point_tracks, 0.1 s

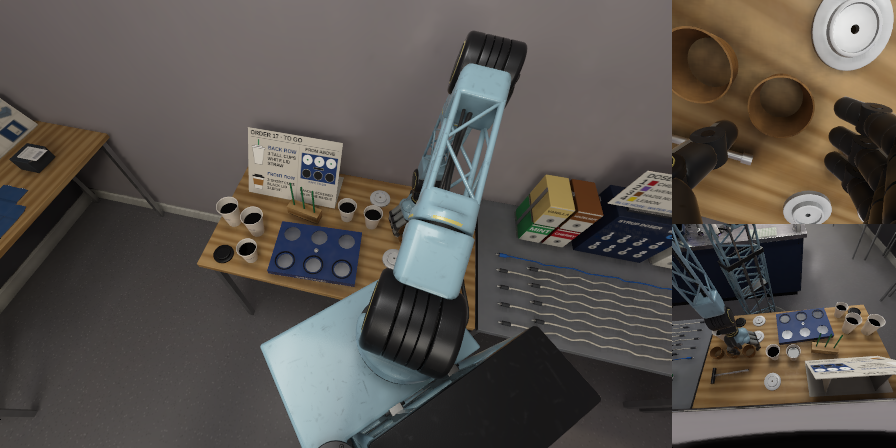R 299 5 1280, -1 54 84, -99 13 -10, 88, tips 0 -57 176, 30 55 178, 0 55 178, -30 55 178. Base. Camera 1176, 0 -54 -84
0: (414.6, 207.2, 1.178)
1: (420.6, 222.4, 1.285)
2: (395.2, 225.9, 1.274)
3: (0.000, -0.057, 0.176)
4: (0.030, 0.055, 0.178)
5: (0.000, 0.055, 0.178)
6: (-0.030, 0.055, 0.178)
base: (0.000, 0.000, 0.000)

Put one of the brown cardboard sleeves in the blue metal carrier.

0: (416.0, 205.6, 1.168)
1: (422.2, 221.5, 1.274)
2: (396.1, 224.1, 1.265)
4: (0.030, 0.056, 0.178)
5: (0.000, 0.056, 0.178)
6: (-0.030, 0.056, 0.178)
